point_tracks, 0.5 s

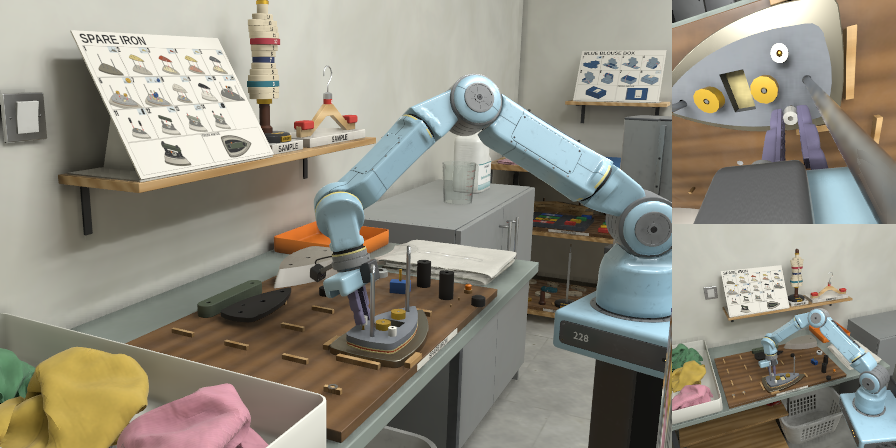R 51 163 1272, 24 97 8, -49 19 -85, 14. Base. Camera 513, 0 -98 -22
0: (347.4, 249.1, 1.263)
1: (367.4, 310.6, 1.287)
2: (358.9, 316.2, 1.258)
base: (0.000, 0.000, 0.000)

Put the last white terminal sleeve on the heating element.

0: (347.3, 254.3, 1.265)
1: (366.8, 315.9, 1.287)
2: (359.3, 321.0, 1.262)
